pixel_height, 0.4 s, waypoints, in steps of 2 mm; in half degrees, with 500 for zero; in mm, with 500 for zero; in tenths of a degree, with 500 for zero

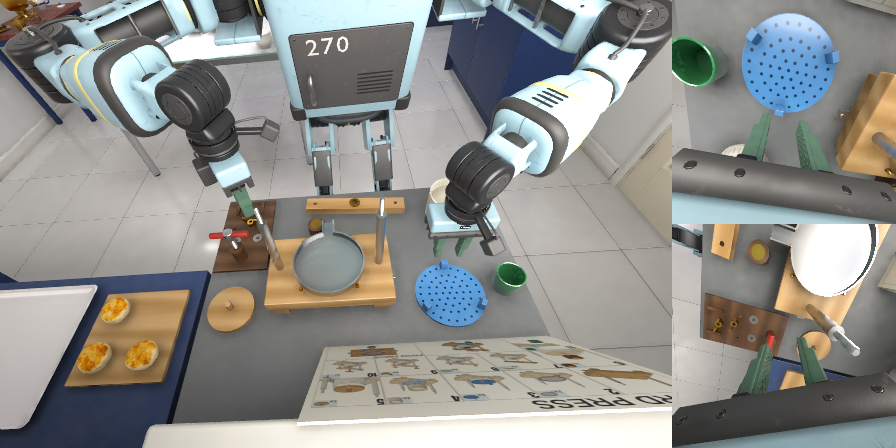R -201 399 386, 1 100 0, 52 -1 -86, 33. L 187 524 346, 0 100 1, -100 0 -1, 33. Base. Camera 1340, -6 77 63, 100 8 0

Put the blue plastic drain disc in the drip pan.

R192237465501520502500 L446254400499500500500 B500500500
